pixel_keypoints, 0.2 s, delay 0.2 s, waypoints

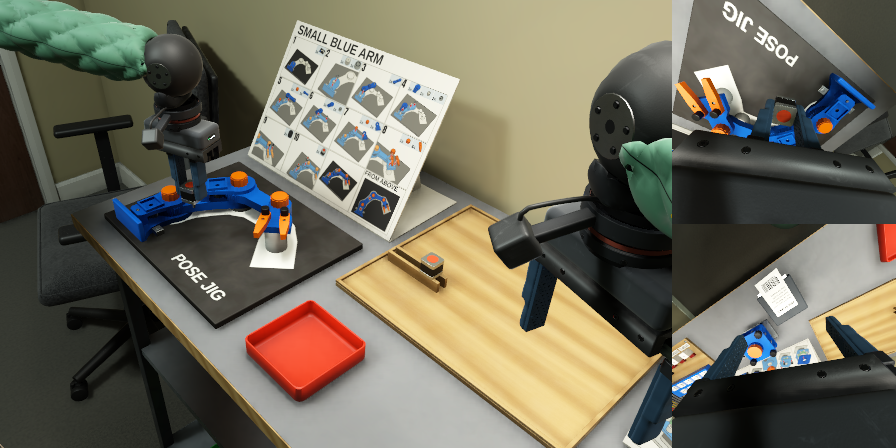R 192 109 477, -1 82 58, -42 -53 74, 110. L -236 -57 1009, 0 82 58, -89 -27 38, 27. Base. Camera 663, 1 -81 -58

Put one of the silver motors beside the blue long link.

R790523500814805500692629499 L304325547313418541320425547 B500500500
